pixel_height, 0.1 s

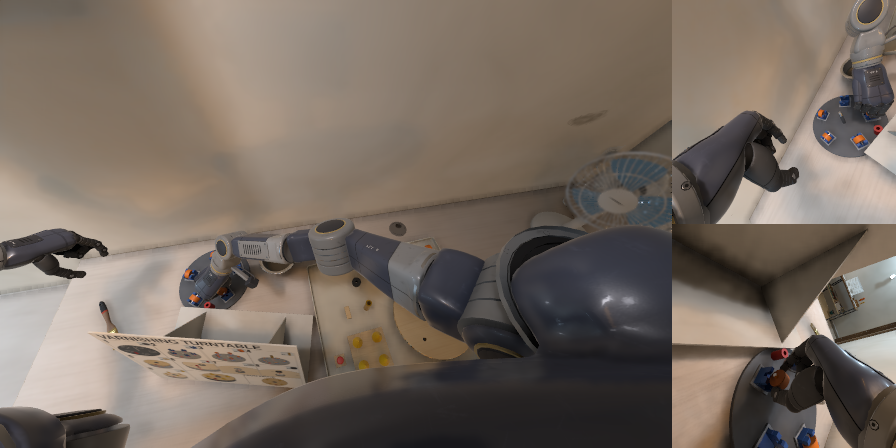R -369 725 211, -18 97 16, -68 -1 -74, 15, tips 15 25 124, 15 65 126, 7 45 63, -10 43 56, -22 42 51. L -590 507 215, 0 100 0, -38 0 -92, 27, tips 15 -18 124, 15 -75 125, 6 -44 74, -10 -40 66, -21 -39 59. Base. Head -17 57. Camera 787, 0 84 54, 100 0 0

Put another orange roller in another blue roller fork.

R221291056509500510486t500510498i501489497m500500500r500500500l500500500 L090262280500500500499t500501500m500500500r500500500l499500500
